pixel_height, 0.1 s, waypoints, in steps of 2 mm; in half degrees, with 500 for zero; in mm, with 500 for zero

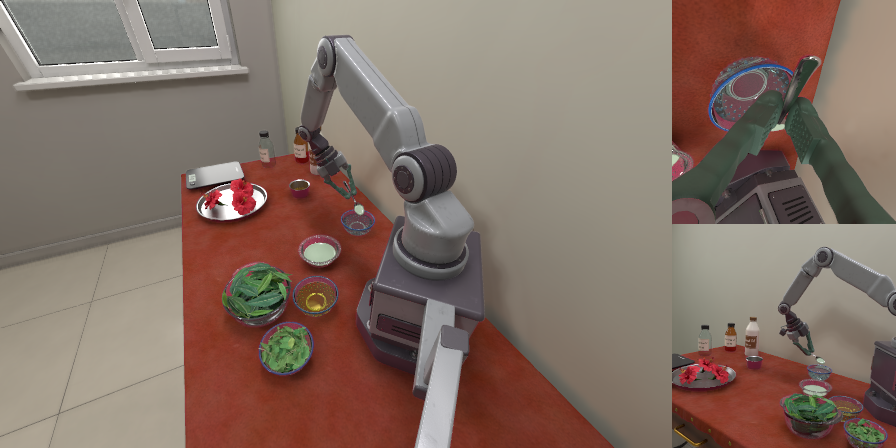R 43 448 715, 54 83 -16, 84 -51 16, 5. Camera 1318, 0 62 78, 100 0 0

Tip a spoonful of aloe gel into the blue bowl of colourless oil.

R348191437516500491498
